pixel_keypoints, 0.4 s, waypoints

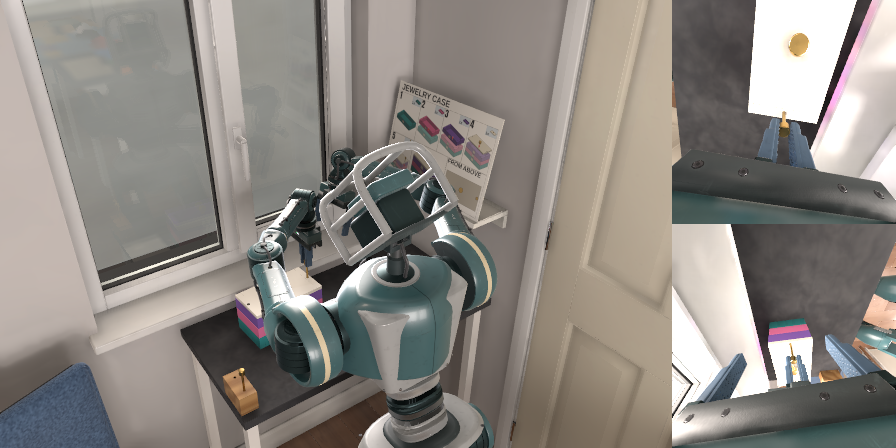R -14 1 1872, -17 92 34, 69 36 -63, 110. L -89 110 1846, 1 85 52, -57 -42 71, 15. Base. Camera 1240, -2 -85 -52

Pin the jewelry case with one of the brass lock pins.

R501444500 L468508503468555500472560506 B500500500
